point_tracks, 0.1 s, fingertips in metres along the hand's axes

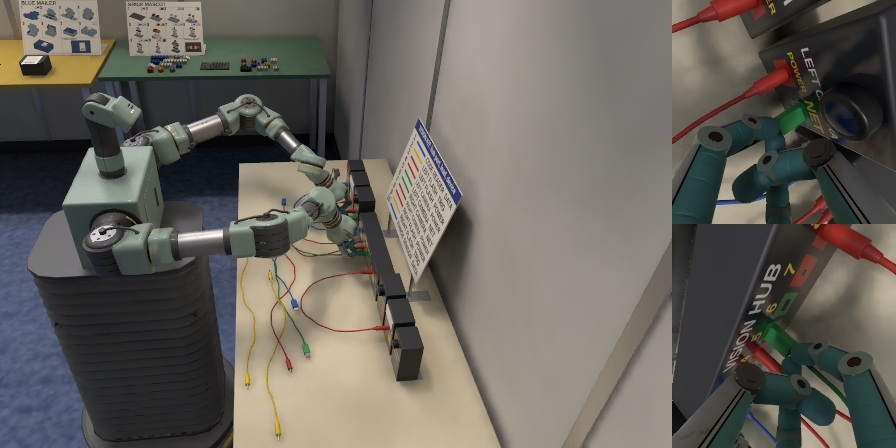R 66 78 1675, 48 58 66, -86 44 25, 21, tips 0 29 103, 7 12 145, -7 11 145. L 41 -33 1822, 49 63 60, 84 -54 -12, 20, tips 0 -28 102, 8 -9 145, -6 -12 145. Base. Camera 1127, 4 -80 -60
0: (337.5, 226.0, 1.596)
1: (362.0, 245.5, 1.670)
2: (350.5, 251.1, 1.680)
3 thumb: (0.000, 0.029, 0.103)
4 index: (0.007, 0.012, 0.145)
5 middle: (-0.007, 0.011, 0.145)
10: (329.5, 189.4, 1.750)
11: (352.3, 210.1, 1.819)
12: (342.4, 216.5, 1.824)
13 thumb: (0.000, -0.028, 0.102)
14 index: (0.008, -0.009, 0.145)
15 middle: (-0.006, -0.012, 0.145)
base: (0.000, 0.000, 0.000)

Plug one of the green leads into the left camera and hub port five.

0: (335.6, 228.0, 1.599)
1: (357.8, 248.5, 1.675)
2: (351.8, 251.6, 1.680)
4 index: (-0.001, 0.001, 0.140)
5 middle: (0.001, 0.002, 0.140)
10: (327.5, 191.4, 1.753)
11: (348.3, 213.3, 1.823)
12: (343.2, 216.6, 1.826)
13 thumb: (0.000, -0.028, 0.101)
14 index: (-0.005, 0.001, 0.137)
15 middle: (0.000, -0.003, 0.141)
